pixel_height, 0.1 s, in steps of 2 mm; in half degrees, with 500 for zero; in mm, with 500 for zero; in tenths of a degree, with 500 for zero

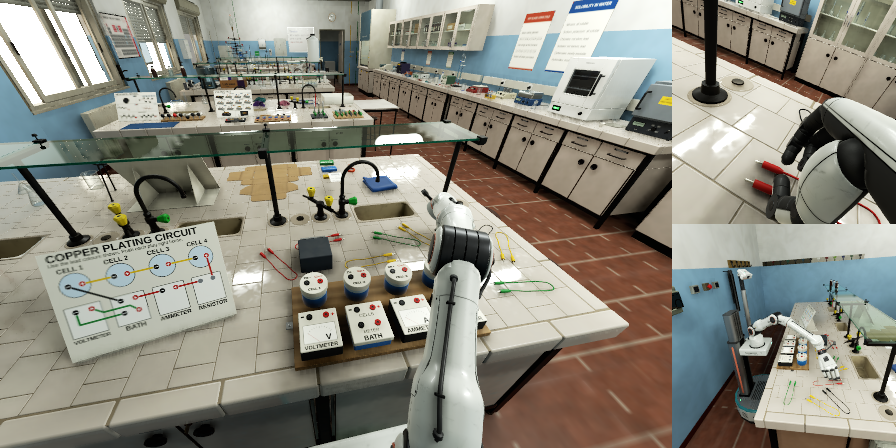R 487 664 878, 2 93 37, 94 -14 31, 6, tips 25 47 154, 26 86 157, 9 62 105, -14 58 94, -30 56 85. Base. Camera 1599, 0 59 81, 100 0 0

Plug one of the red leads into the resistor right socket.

R442231459501501500499t500500500i500500500m500500499r500500499l500500499 B500500500
